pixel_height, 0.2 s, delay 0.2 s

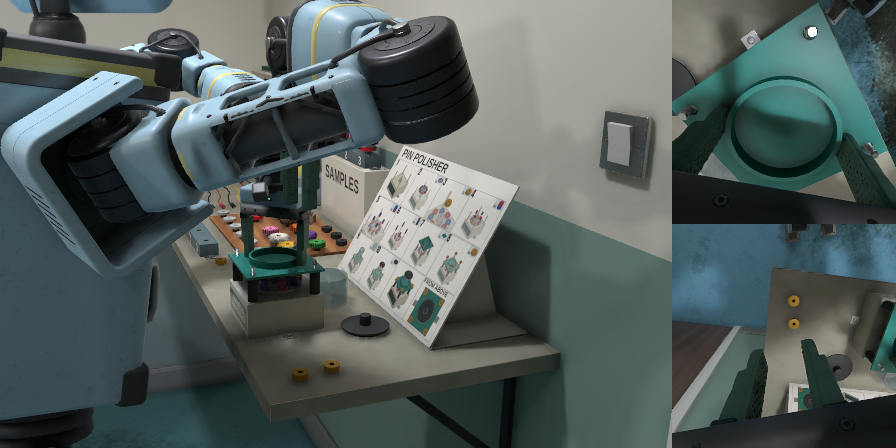R -48 239 986, 0 100 0, -66 0 75, 31. L -105 403 1242, 0 100 0, -91 0 41, 95. Base. Camera 529, 0 27 96, 100 -1 0

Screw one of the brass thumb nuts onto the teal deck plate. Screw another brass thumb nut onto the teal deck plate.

R309239224500494499511 L274250131500500500508
